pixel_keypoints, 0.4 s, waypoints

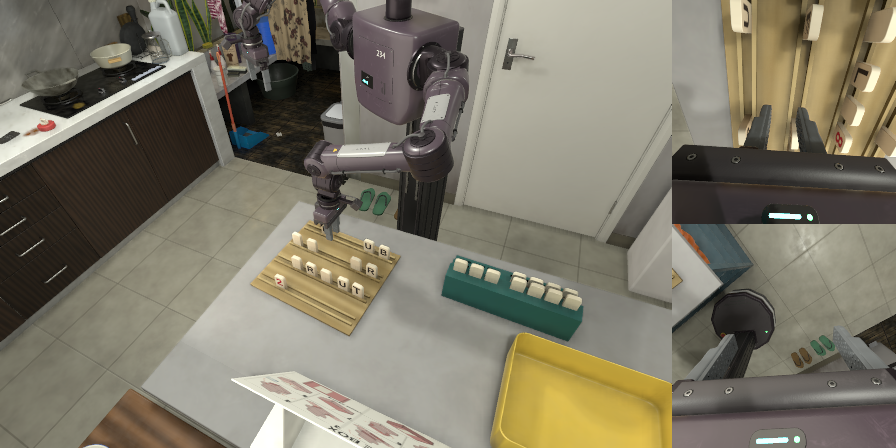R -265 -499 1345, 7 72 69, -55 -55 63, 110. L -10 27 1186, 7 72 69, -52 62 -59, 28. Base. Camera 943, -6 -72 -69

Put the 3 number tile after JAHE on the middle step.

R417233500 L453463548454512545463498544 B500500500
